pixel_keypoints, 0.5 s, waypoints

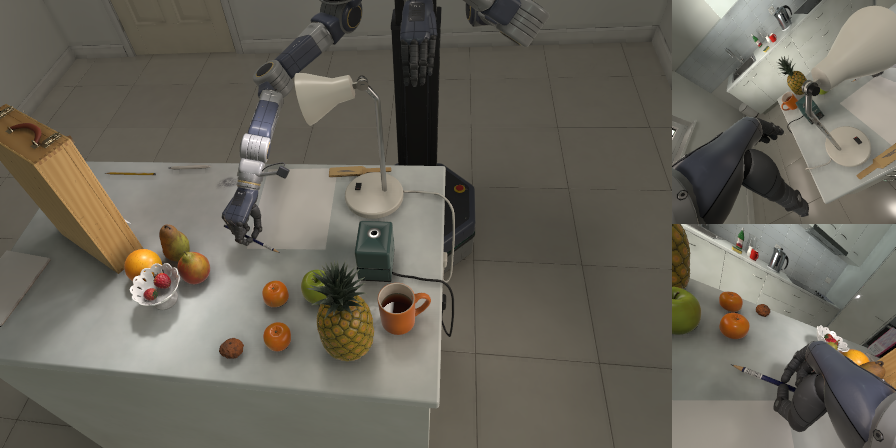R -215 46 1335, 17 83 54, -53 53 -66, 0, tips 18 36 106, 19 53 108, 6 45 63, -10 42 56, -22 42 51. L 172 -364 1198, 13 64 76, 15 -77 62, 96, tips 15 12 123, 21 -106 124, 4 -106 125, -13 -107 122, -28 -104 102. Camera 1955, -13 -64 -76

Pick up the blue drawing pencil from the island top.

R437436483435503469433507464t502512493i503488492m500499500r500500500l500500500 L573189500575241500572285500
